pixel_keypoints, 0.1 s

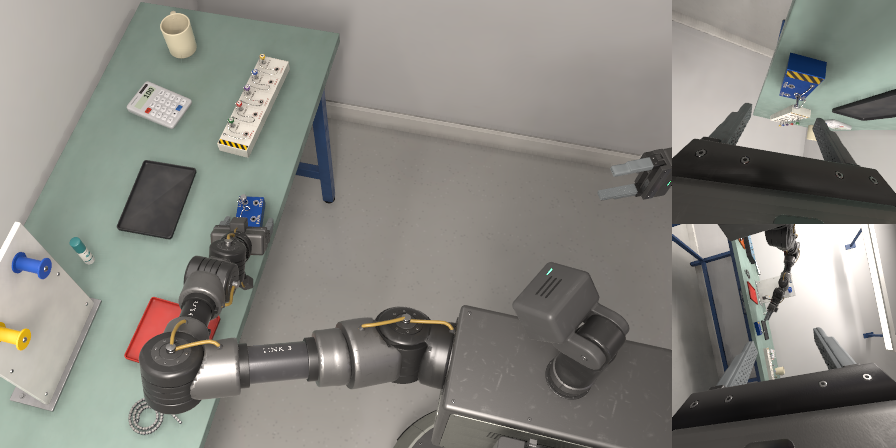R 537 -80 1392, -98 19 -5, -5 -47 -88, 80. L -194 -2 1587, 9 -37 93, -100 -4 8, 86. Camera 1489, -5 -48 -88

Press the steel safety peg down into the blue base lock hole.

R831420500 L402527494390494495437497494
